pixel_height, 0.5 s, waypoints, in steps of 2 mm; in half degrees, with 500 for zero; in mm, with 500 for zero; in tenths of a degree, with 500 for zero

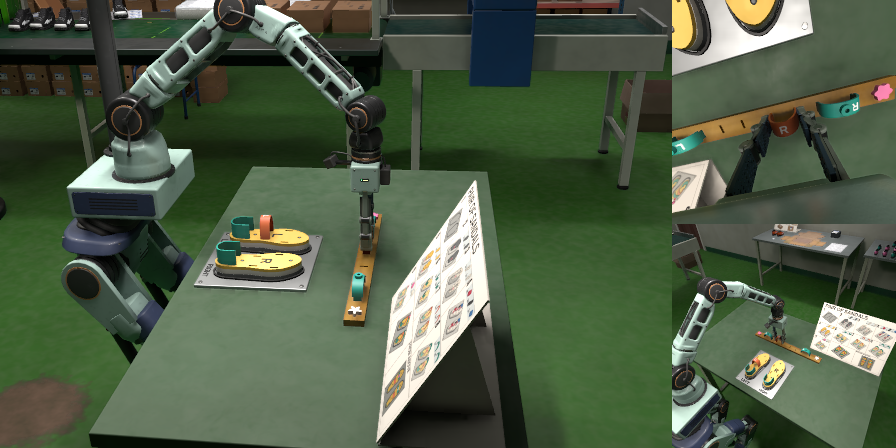R 50 747 1490, 0 100 -1, 11 1 99, 45. Base. Camera 1616, -1 43 90, 100 3 0

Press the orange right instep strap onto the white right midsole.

R366235434500500500489
